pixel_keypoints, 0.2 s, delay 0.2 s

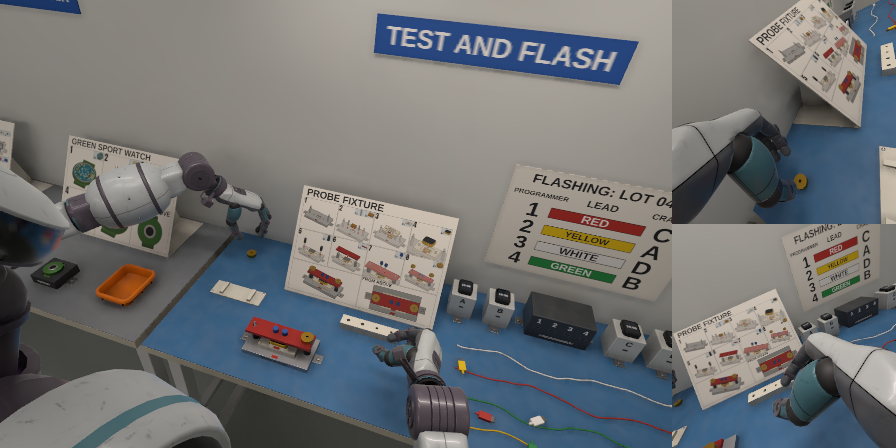R 111 258 888, -56 12 82, 74 -37 56, 11, tips 21 36 153, 23 81 155, 9 54 93. L -257 25 1234, -3 81 59, -89 24 -38, 40, tips 21 -28 153, 34 -88 155, 9 -89 154. Camera 858, 4 -80 -59

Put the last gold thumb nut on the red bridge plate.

R592689500546683502554673498t500500500i500500500m500500500 L409464503402518502424510505t500500500i500500500m500500500
